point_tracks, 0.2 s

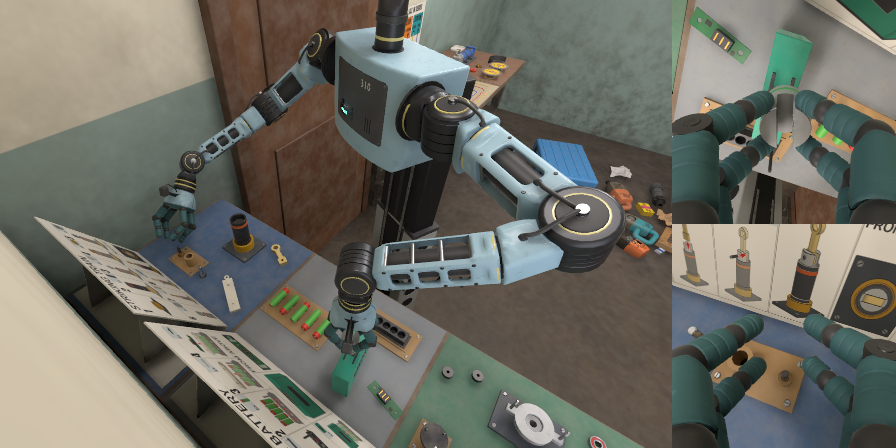R -479 33 986, -22 97 -13, -96 -20 19, 28, tips 19 -22 131, 19 22 131, -19 23 131, -19 -22 131. L 31 232 697, -2 72 69, -98 -14 13, 14, tips 19 15 130, 19 -15 130, -19 -15 130, -19 16 130. Base. Camera 1675, 2 -72 -69
0: (181.3, 194.7, 1.001)
1: (176.8, 236.0, 0.981)
2: (162.5, 232.6, 0.990)
3: (0.019, -0.022, 0.131)
4: (0.019, 0.022, 0.131)
5: (-0.019, 0.023, 0.131)
6: (-0.019, -0.022, 0.131)
10: (353.2, 303.5, 0.614)
11: (341.9, 334.8, 0.699)
12: (358.2, 337.9, 0.694)
13: (0.019, 0.015, 0.130)
14: (0.019, -0.015, 0.130)
15: (-0.019, -0.015, 0.130)
16: (-0.019, 0.016, 0.130)
base: (0.000, 0.000, 0.000)

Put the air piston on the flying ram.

0: (181.3, 194.7, 1.001)
1: (176.8, 235.9, 0.981)
2: (162.5, 232.6, 0.990)
6: (-0.019, -0.023, 0.131)
10: (322.2, 280.3, 0.634)
11: (317.6, 313.7, 0.718)
12: (327.0, 316.0, 0.715)
13: (0.019, 0.007, 0.126)
14: (0.019, 0.001, 0.123)
15: (-0.019, 0.000, 0.124)
16: (-0.019, -0.001, 0.123)
